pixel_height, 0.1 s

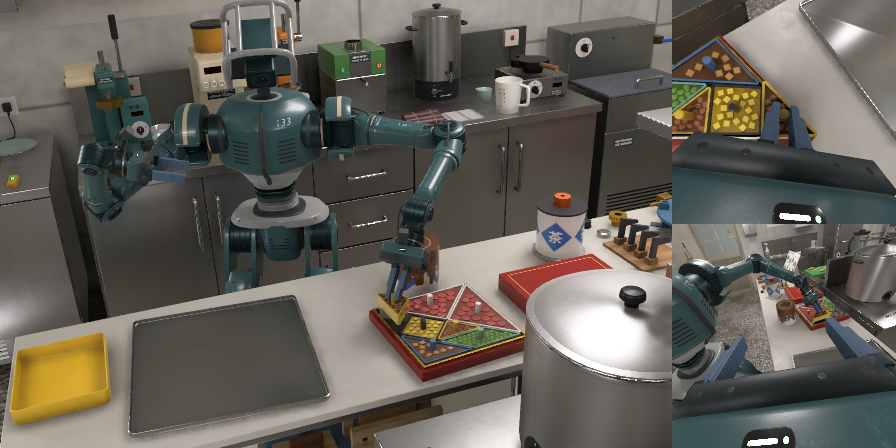R -407 623 1654, 97 24 9, 12 -10 -99, 110. L 85 906 1502, -33 78 -54, -84 1 54, 13. Base. Camera 1008, -2 43 90, 100 6 0

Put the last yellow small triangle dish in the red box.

R181170385 L393297095500501500487
